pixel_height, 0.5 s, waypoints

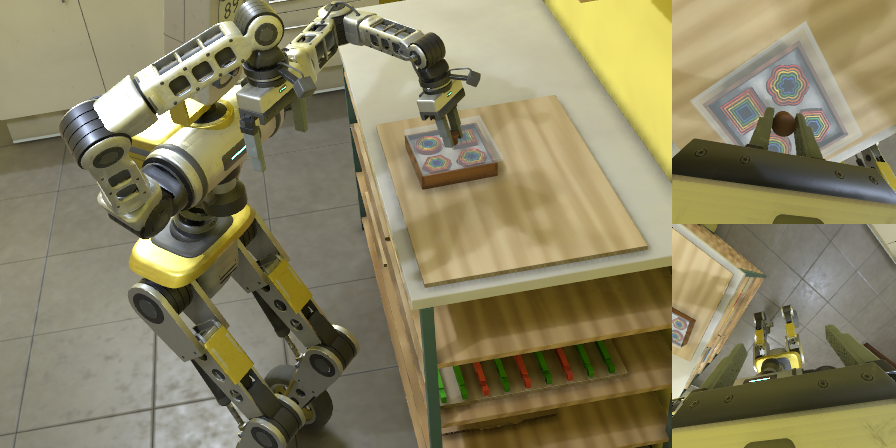R -182 830 1257, 0 100 0, -53 0 -85, 110. L 126 1166 1726, 21 97 -14, -58 1 -82, 28. Base. Camera 1247, -7 62 78, 99 11 0

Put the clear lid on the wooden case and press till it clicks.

R279143417 L450137077500501501490
